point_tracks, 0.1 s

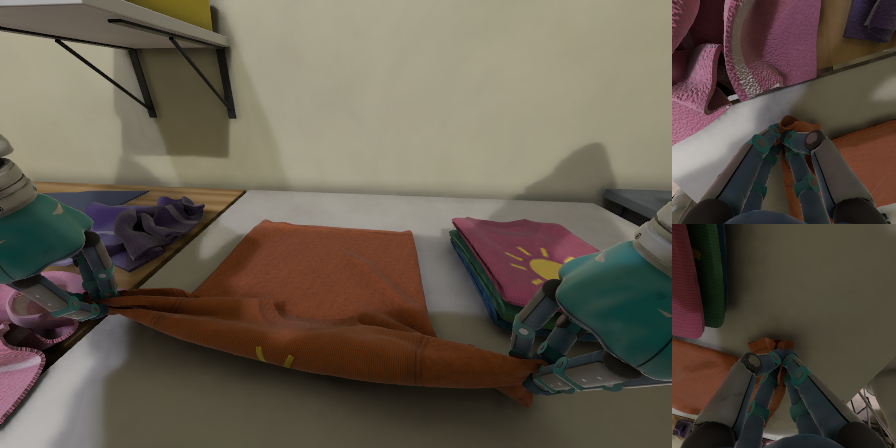R 171 124 210, -18 78 59, -65 35 -67, 0, tips 0 -8 124, 6 0 128, 0 5 127, -9 0 126. L -267 84 282, 7 77 63, -43 -55 72, 0, tips 0 3 122, 8 0 127, 0 -10 125, -6 0 127. Base. Head 6 29. Camera 263, 0 -88 -48
0: (684.8, 277.9, 0.139)
1: (541.3, 363.4, 0.217)
2: (538.8, 381.4, 0.204)
3: (0.000, -0.008, 0.124)
4: (0.006, 0.000, 0.128)
5: (0.000, 0.005, 0.127)
6: (-0.009, 0.000, 0.126)
10: (-1.3, 212.6, 0.207)
11: (98.8, 291.3, 0.290)
12: (94.4, 305.0, 0.275)
13: (0.000, 0.003, 0.122)
14: (0.008, 0.000, 0.127)
15: (0.000, -0.010, 0.125)
16: (-0.006, 0.000, 0.127)
base: (0.000, 0.000, 0.000)
head: (0.100, 0.499)

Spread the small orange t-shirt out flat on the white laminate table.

0: (695.6, 301.5, 0.134)
1: (545.9, 384.5, 0.210)
2: (543.8, 404.3, 0.196)
3: (0.000, 0.022, 0.100)
4: (-0.042, 0.000, 0.085)
5: (0.000, -0.042, 0.085)
6: (0.032, 0.000, 0.086)
10: (-13.8, 226.8, 0.203)
11: (90.4, 305.5, 0.283)
12: (85.8, 319.5, 0.268)
13: (0.000, -0.021, 0.102)
14: (-0.037, 0.000, 0.085)
15: (0.000, 0.031, 0.087)
16: (0.039, 0.000, 0.085)
head: (0.100, 0.497)
